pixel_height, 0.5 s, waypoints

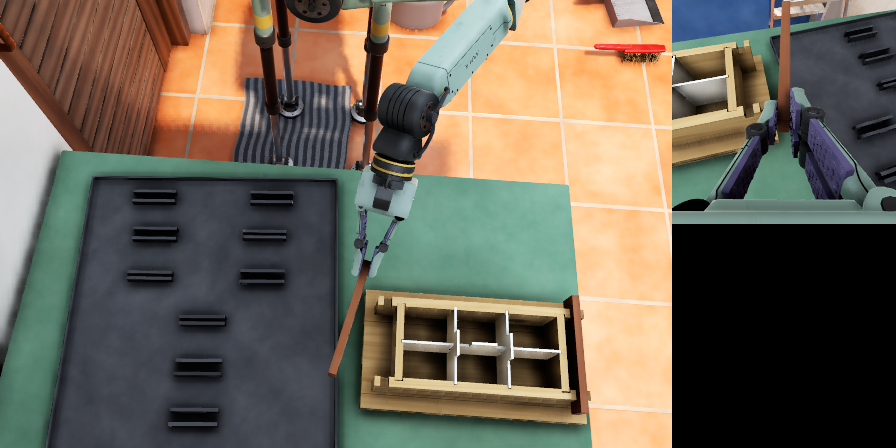R 65 897 300, -22 63 -74, -96 0 29, 11. Base. Camera 1048, 2 93 38, 100 -2 0

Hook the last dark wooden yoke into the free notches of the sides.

R391276150500474499489 B500500500
